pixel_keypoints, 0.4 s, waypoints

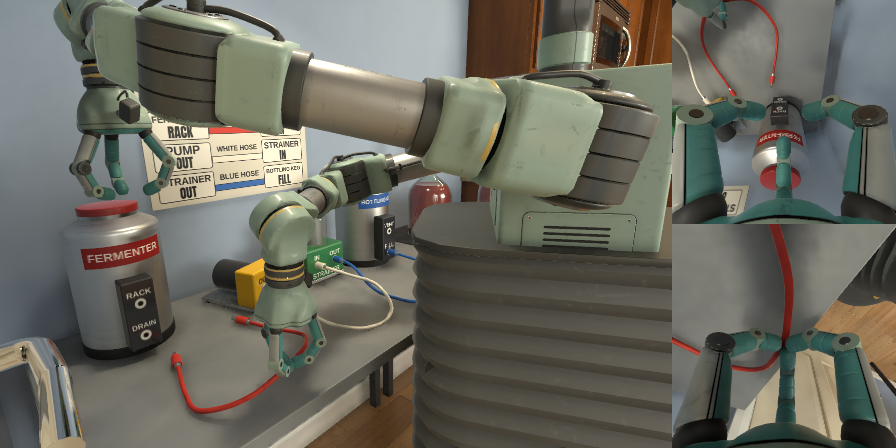R -76 230 605, 1 97 25, 70 18 -70, 5, tips 0 -12 133, 10 6 133, -4 7 131. L -308 -41 557, 4 97 24, -32 24 -92, 44, tips 0 30 133, 26 -15 133, -26 -15 133. Base. Camera 410, -4 -97 -24

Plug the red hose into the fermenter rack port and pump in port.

R451646516451742509460750515t500515489i482489485m512488486 L278331500272462496310452504t500500499i501500500m500500500
